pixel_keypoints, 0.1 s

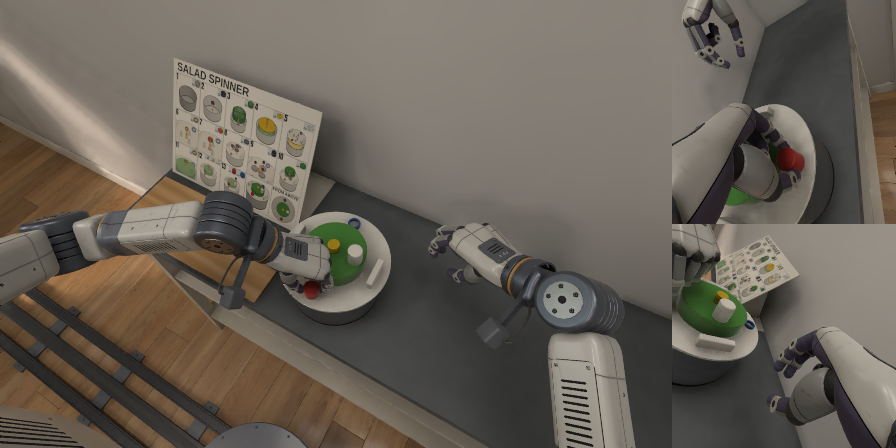R 190 65 619, -15 27 95, -48 -86 17, 27, tips 15 26 124, 24 68 126, 6 68 125, -9 40 66, -21 39 60. L -44 116 653, 4 56 83, -100 3 2, 13, tips 15 -27 124, 15 -64 125, 6 -45 63, -10 -42 56, -22 -41 51. Base. Camera 753, -2 -55 -83

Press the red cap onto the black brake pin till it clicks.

R646532500614570501602539499t500499500i500500500m500500500r500500500l500500500 L468547501470594501481593502t502477493i504524491r500500500l501501501 B500500500
